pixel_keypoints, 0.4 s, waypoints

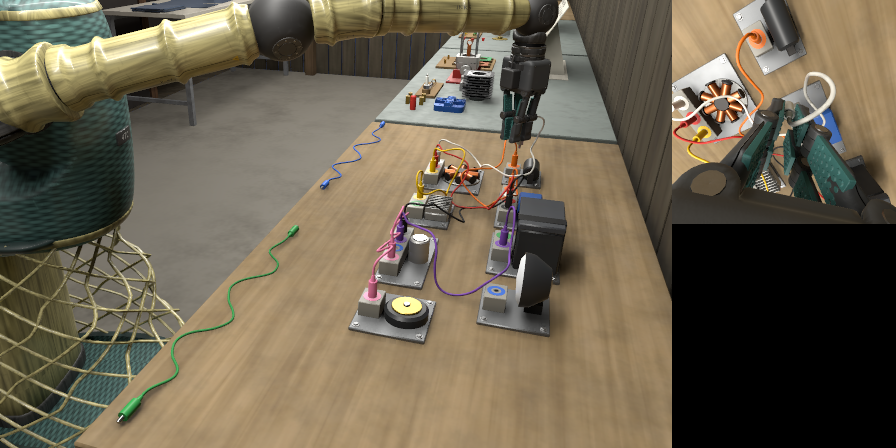R 368 -189 1206, -1 90 44, 49 39 -78, 12. Base. Camera 501, 0 -90 -44

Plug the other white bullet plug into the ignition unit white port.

R685289510672375506680379513 B500500501
